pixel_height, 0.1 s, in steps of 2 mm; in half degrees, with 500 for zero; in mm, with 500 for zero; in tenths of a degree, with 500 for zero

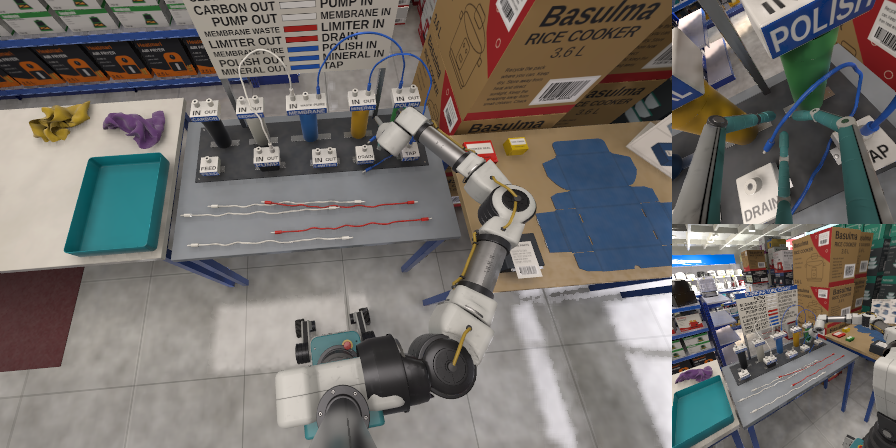R 186 894 734, 6 71 70, 61 53 -59, 30, tips 0 -21 199, 19 11 200, -19 11 200. Base. Camera 1739, 0 93 36, 100 0 0

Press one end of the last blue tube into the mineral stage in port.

R383129423500500500499t500501500i500500500m501500500 B500500500
